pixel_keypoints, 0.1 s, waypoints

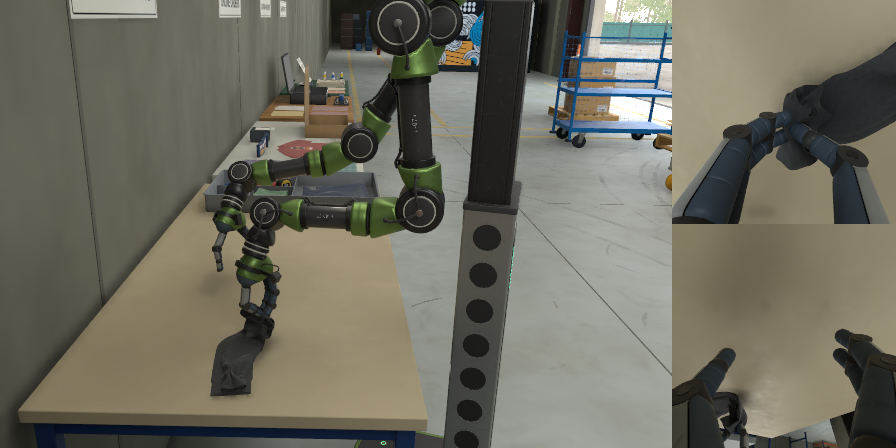R -276 101 1712, 16 97 16, 67 -23 70, 109, tips 0 -64 145, 12 63 147, -12 63 147. L -171 203 1446, 15 88 45, -72 41 -56, 0, tips 0 14 143, 12 1 146, -12 0 145. Base. Camera 1556, 2 -95 -32

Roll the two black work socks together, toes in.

R394490500382562498420542502t500499500i500500500m500500500 L415562497423629498430622498t500476487i500521488m500518489 B500500500
